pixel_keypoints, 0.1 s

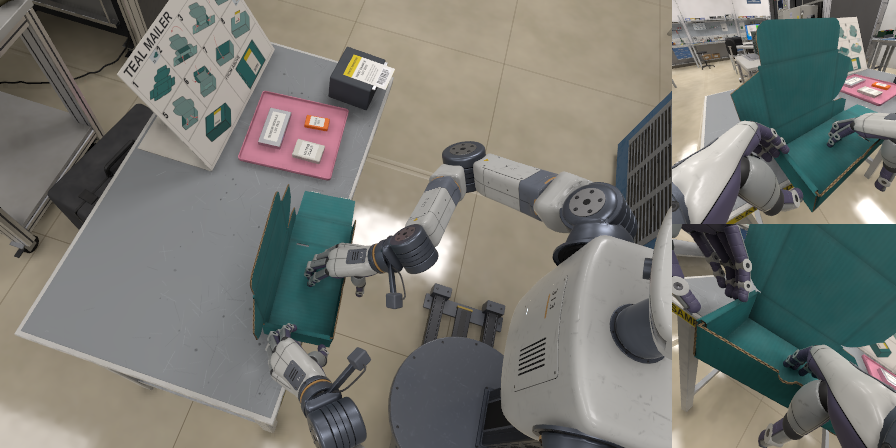R -1 134 1035, -22 53 82, -96 -26 -8, 94, tips 15 -6 124, 21 100 125, 5 104 123, -13 101 121, -28 101 104. L -58 221 916, 13 -9 99, 87 49 -7, 52, tips 15 -13 125, 21 -78 126, 2 -82 125, -12 -81 122, -28 -83 109. Base. Camera 994, 7 -44 -89

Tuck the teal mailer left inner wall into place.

R509555512521602508477586514t500500500i500500500m496490504r500499500l500500500 L455709497483684498453658497t500500500i495527492m517477500l500500500 B500500500
